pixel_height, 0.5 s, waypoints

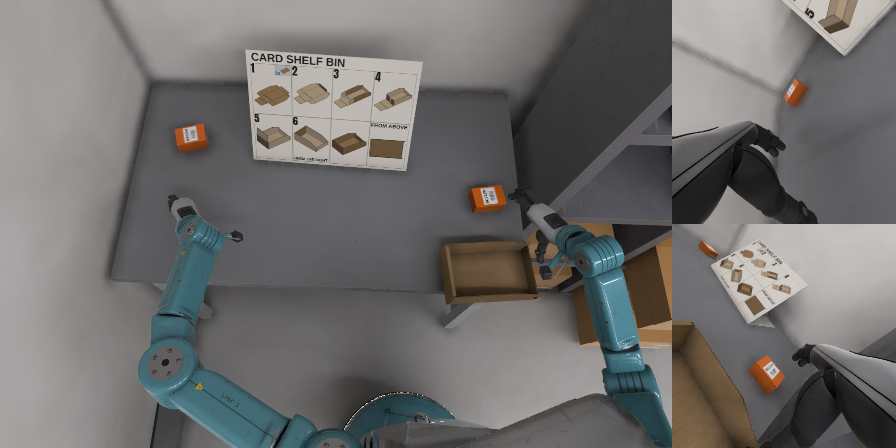R 438 1052 408, -5 98 17, -32 -18 93, 96, tips 15 -34 109, 21 126 109, 5 128 111. L -375 1083 426, -37 93 -3, 40 13 -91, 89, tips 15 5 125, 21 -99 125, 4 -99 125. Base. Camera 1167, 0 93 37, 100 1 0

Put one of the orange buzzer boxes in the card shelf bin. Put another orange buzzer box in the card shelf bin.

R523227115t500500500i500501500m500500500 L183225084500500500499t500500500i500500500m500499500 B547561461
